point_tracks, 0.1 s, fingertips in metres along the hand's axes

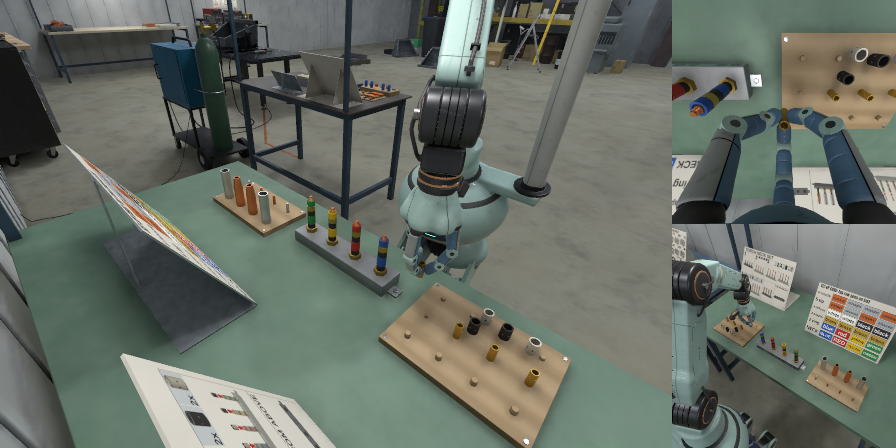R 147 70 576, -1 84 55, 27 53 -80, 8, tips 0 -12 147, 10 7 147, -10 6 146. Base. Camera 496, 2 -83 -56
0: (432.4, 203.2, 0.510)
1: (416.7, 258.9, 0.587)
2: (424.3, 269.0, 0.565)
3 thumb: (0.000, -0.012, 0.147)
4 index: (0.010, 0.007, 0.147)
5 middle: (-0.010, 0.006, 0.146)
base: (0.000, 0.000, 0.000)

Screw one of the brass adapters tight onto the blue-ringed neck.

0: (416.4, 175.8, 0.518)
1: (403.8, 235.2, 0.592)
2: (408.8, 241.8, 0.576)
3 thumb: (0.000, -0.003, 0.143)
4 index: (-0.002, -0.002, 0.140)
5 middle: (0.000, 0.000, 0.141)
